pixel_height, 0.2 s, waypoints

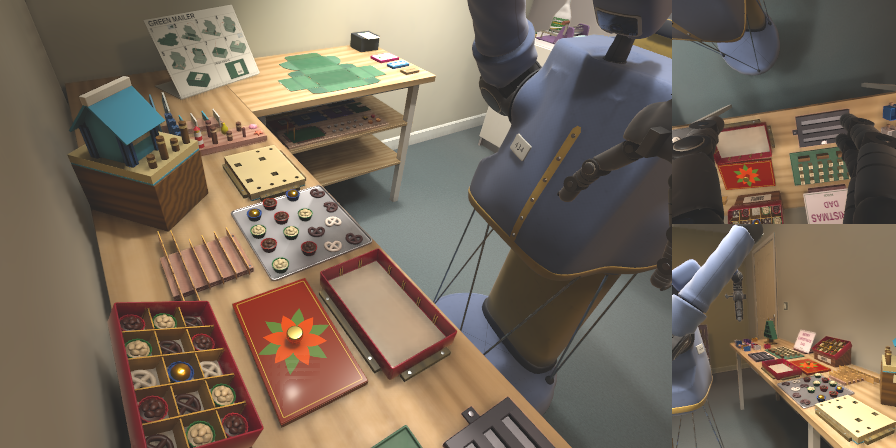R 406 337 407, 0 100 0, 31 0 -95, 152, tips 0 -91 176, 15 84 179, -15 84 179. Base. Camera 674, 3 65 76, 100 -5 0

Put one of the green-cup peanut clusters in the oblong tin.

R618227337500500500464t500521507i500482504m500482504 B500500500
